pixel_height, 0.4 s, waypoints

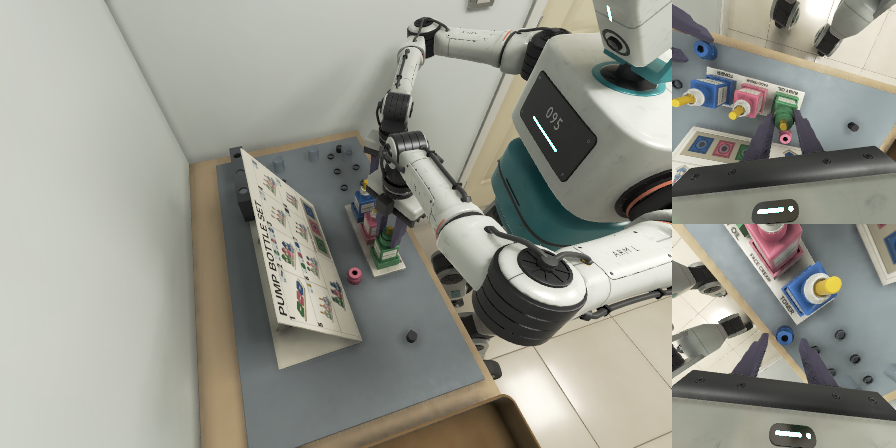R 133 689 641, 0 100 0, -88 0 47, 58. L 115 628 424, 0 100 0, 64 0 -77, 37. Base. Camera 754, -1 81 59, 100 1 0

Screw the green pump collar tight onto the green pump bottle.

R384185065 L387235124501606499492 B500500500
